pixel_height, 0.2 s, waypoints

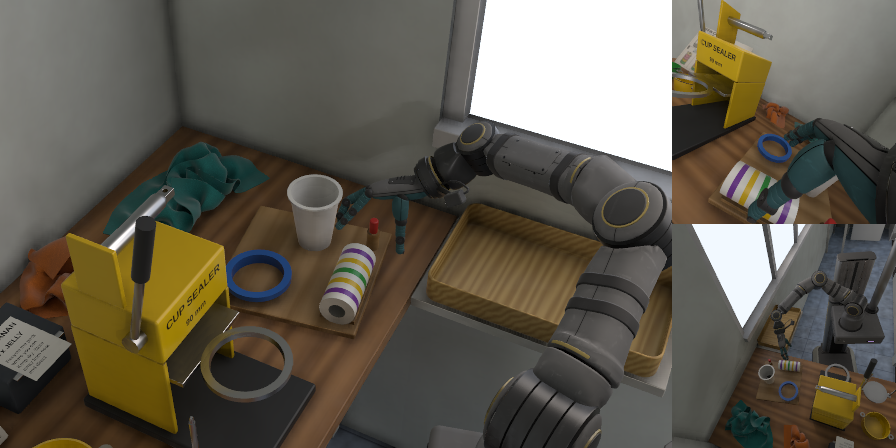R 72 907 984, -31 89 -32, -92 -20 34, 81, tips 13 -10 103, 18 89 104, 3 90 105. Base. Camera 1063, 1 67 74, 100 -2 0

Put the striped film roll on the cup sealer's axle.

R363243137506495507500t500500500i500500500 B500500500
